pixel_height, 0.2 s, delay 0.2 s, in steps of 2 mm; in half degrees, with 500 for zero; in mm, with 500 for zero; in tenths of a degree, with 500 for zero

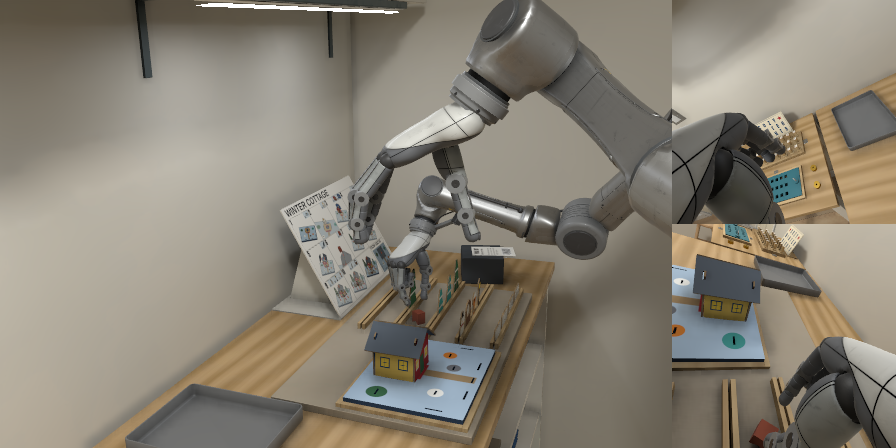R 162 585 1447, 15 98 -14, -85 5 -53, 18, tips 15 27 134, 16 75 135, 7 47 80, -11 44 71. L 85 216 741, 0 100 0, 99 0 -13, 104, tips 9 10 133, 25 -112 135, 6 -113 135, -11 -113 131. Base. Camera 1465, -1 27 96, 100 3 0

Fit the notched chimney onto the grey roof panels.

R415301432493506498501t500500500i499500500m500500500r500500500 L416228624500500500500 B500500500
